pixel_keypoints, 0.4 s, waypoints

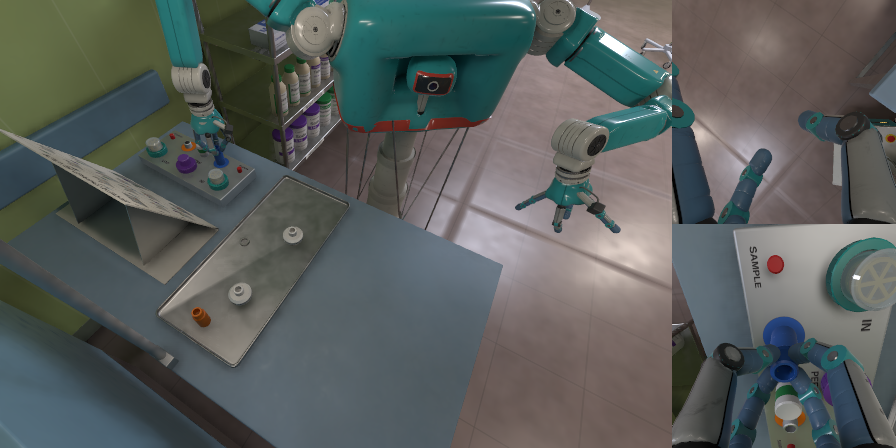R -350 -220 933, -3 60 80, -98 13 -13, 14, tips 0 -14 122, 14 0 123, 0 14 122, -14 0 122. L 533 -6 753, 28 74 61, -66 61 -44, 36, tips 0 25 124, 96 0 108, 0 -24 123, -96 0 108. Base. Camera 1578, 3 -59 -81

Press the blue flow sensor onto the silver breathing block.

R369337508384389506377390508t500520487i471500479m500470478r529500479 L731432501718507497728483502i499500500m500499500r500500500 B500500501
